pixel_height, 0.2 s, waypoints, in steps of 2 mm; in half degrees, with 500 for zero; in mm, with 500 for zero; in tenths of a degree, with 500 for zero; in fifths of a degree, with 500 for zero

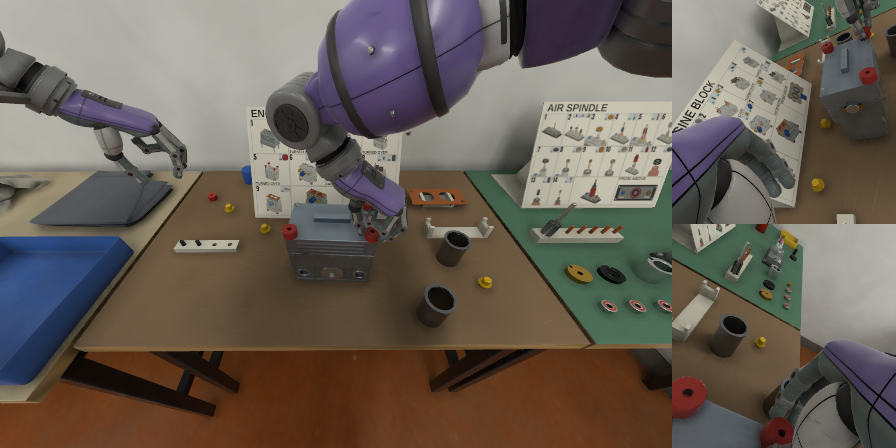R 66 289 272, -1 100 -1, 97 0 -22, 19, tips 15 29 124, 24 63 125, 6 64 124, -11 43 56. L -322 224 355, 0 100 0, -86 0 -50, 38, tips 15 -21 124, 23 -73 126, 7 -74 125, -10 -40 66. Base. Head 0 45. Camera 1265, 0 71 71, 100 0 0

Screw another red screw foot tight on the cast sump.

R373228489500467499502t500499500i500501500m500501500r500500500 L158172521500501500500i501501500m500500500r500500500 B500500500 E500500
